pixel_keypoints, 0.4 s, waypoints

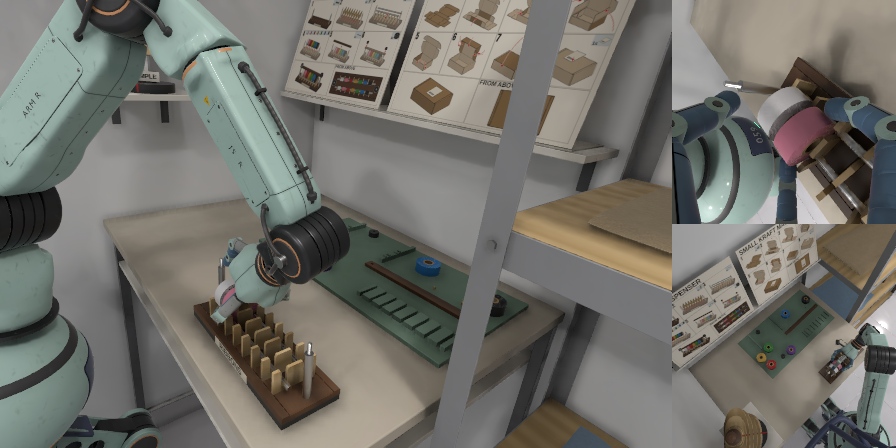R -162 109 680, -52 34 79, 34 92 -18, 78, tips 0 -50 147, 37 26 146, -37 26 146. Base. Camera 450, 8 -92 -37

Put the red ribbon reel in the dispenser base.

R430564497393547499412637496t500499500i507500501m493500501 B500500500
